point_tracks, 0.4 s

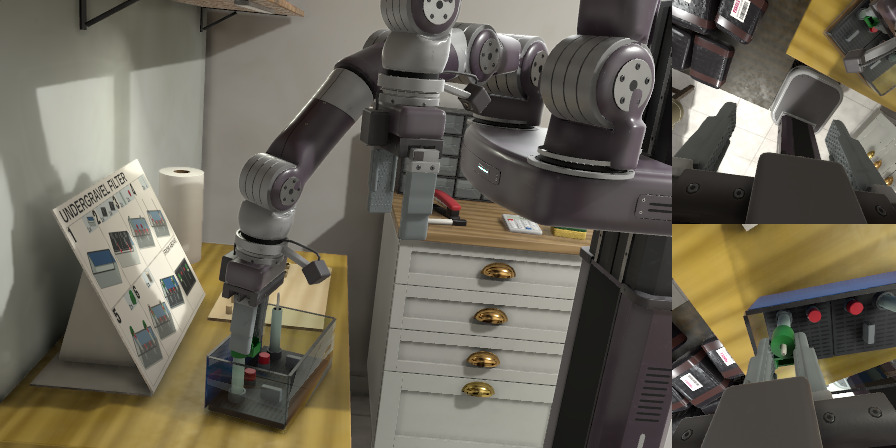R -124 157 903, -19 93 30, 29 -24 93, 23. L 67 -11 735, -9 96 28, -27 -29 92, 94. Base. Camera 519, 9 -96 -28
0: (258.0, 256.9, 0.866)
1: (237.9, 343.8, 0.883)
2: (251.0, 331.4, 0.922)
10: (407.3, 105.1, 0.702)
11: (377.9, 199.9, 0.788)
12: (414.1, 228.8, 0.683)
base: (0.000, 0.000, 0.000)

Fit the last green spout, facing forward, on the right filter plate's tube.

0: (256.7, 256.9, 0.867)
1: (234.9, 346.5, 0.876)
2: (252.8, 329.1, 0.930)
10: (406.1, 105.0, 0.701)
11: (376.9, 199.9, 0.788)
12: (413.0, 228.7, 0.683)
